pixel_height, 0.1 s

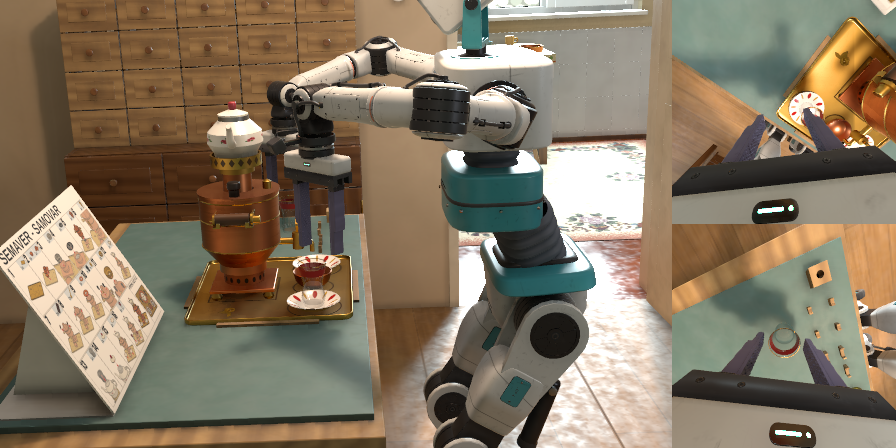R -141 580 2227, 0 100 0, 86 1 -51, 74. L -50 510 1631, 0 100 0, -70 0 71, 72. Base. Camera 675, -1 28 96, 100 4 0

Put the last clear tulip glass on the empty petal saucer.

R288198096500500500494 L320242166 B500500500
